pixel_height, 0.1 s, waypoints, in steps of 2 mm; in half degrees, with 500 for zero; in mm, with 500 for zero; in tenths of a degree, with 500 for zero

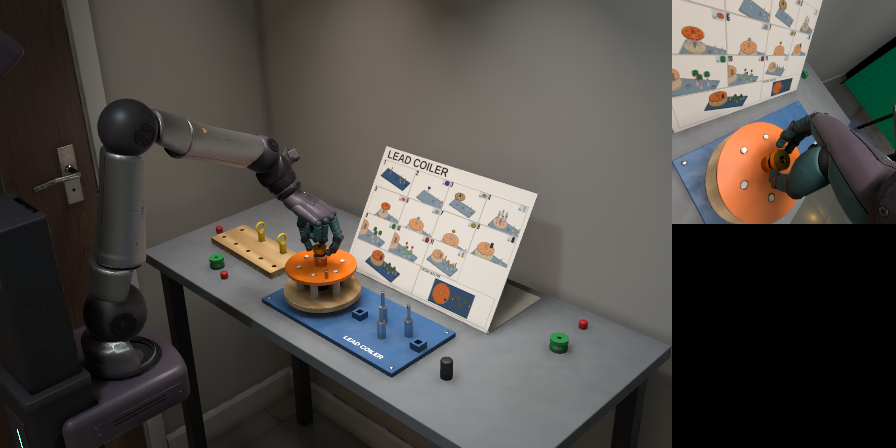R -72 794 1517, -1 100 -1, 94 0 -34, 32, tips 15 23 124, 24 71 125, 6 70 125, -10 40 62, -21 39 56. Base. Camera 1733, -2 44 90, 100 5 0

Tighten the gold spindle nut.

R319246470500414500500t500499500i500500500m500500500r500500503l500500502 B500499500
